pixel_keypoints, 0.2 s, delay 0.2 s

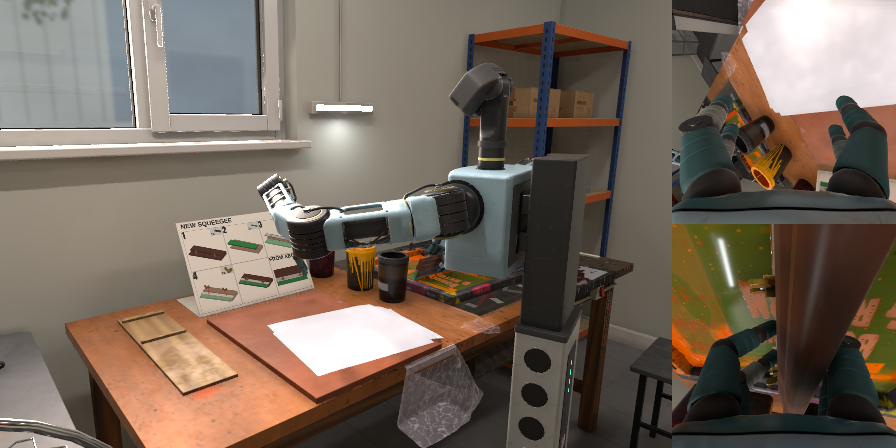R 377 160 1821, -26 94 21, 60 33 -73, 11, tips 19 -11 128, 19 16 131, -19 16 131, -19 -10 128. L -37 87 1319, 57 80 20, -82 57 7, 108, tips 18 62 131, 19 -62 131, -19 -62 131, -19 62 131. Base. Camera 574, 0 -98 -21

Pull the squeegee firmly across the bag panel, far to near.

R625527469614573465618576469t500530481i500455465m500456466r500539470 L460494500467566500505527500t500500500i500500500m500500500r500500501 B500500500
